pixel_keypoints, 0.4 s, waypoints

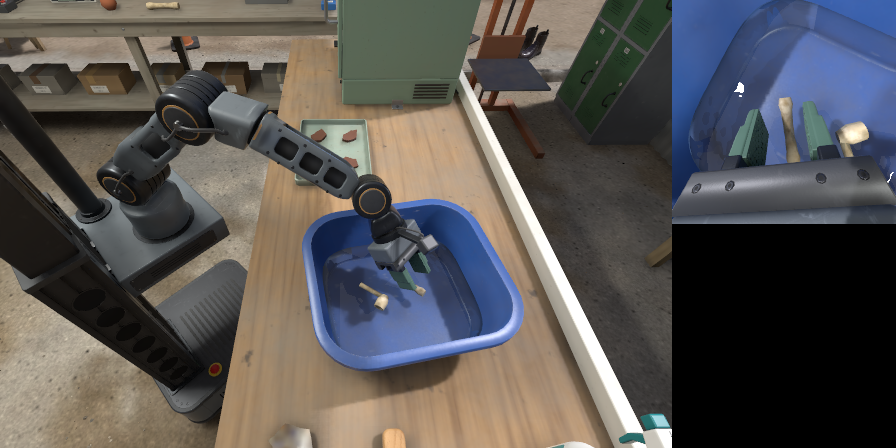R 155 102 675, 49 82 31, -67 58 -47, 40. Camera 677, -1 -64 -77

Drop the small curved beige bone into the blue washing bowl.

R540464442583519461553568429
